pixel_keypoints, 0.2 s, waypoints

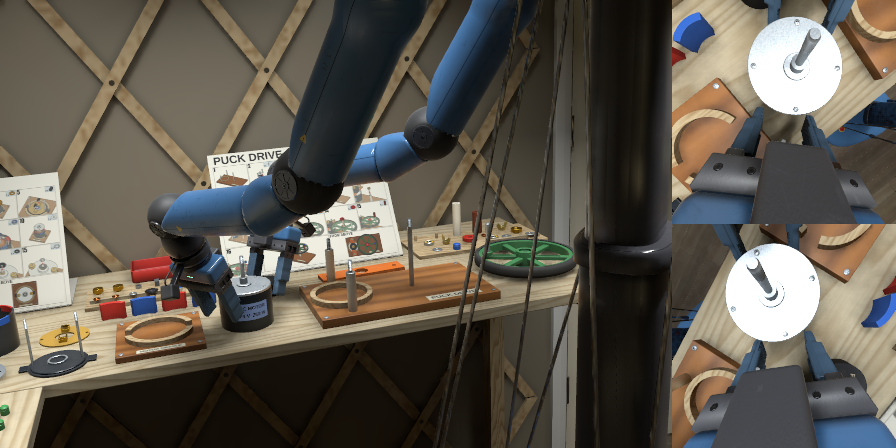R -139 124 1423, -17 98 -10, -84 -9 54, 56. L -208 157 1318, 29 76 58, 84 9 -53, 56. Base. Camera 531, -7 -96 -26

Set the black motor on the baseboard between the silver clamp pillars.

R439503498 L361553502 B500500500
